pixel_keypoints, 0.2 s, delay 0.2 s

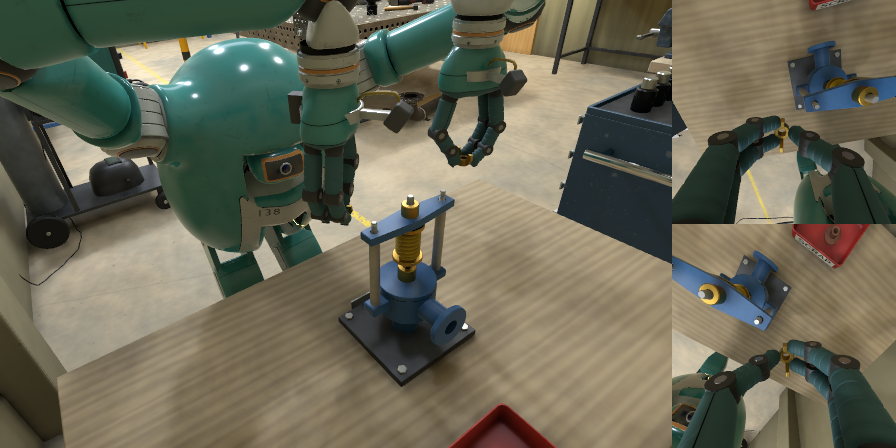R 3 -21 486, 6 82 57, -35 55 -76, 8, tips 0 -13 146, 12 11 147, -12 13 147. L 180 -100 584, 6 82 57, -94 24 -24, 8, tips 0 13 145, 12 -11 147, -12 -12 147. Base. Camera 536, -6 -82 -56

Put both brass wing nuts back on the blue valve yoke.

R534326540538463528533476541t500505498i500496499m500495499 L617288458602422464615418461t500495498i500504499m500504499
